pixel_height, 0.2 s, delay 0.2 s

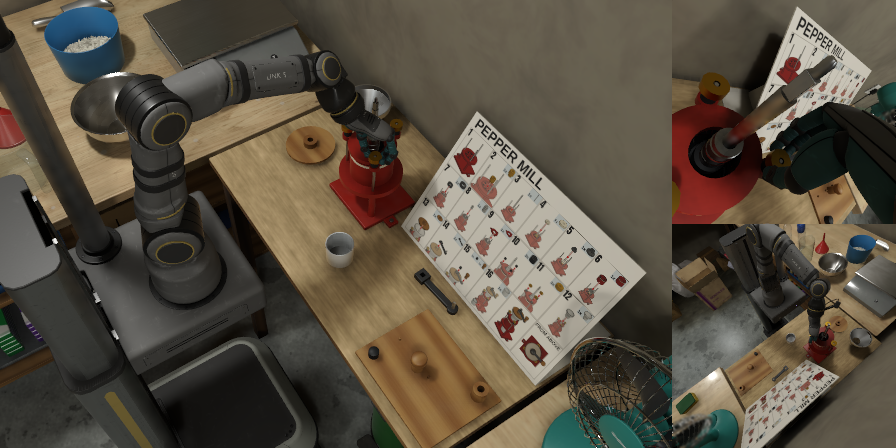R 75 984 869, 1 100 0, 94 -1 -35, 16, tips 12 25 104, 19 51 105, 4 56 106. Base. Camera 1183, 0 81 58, 100 0 0

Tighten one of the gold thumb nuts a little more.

R374155199500542501485t508518494i498490496m500490496 B500500500
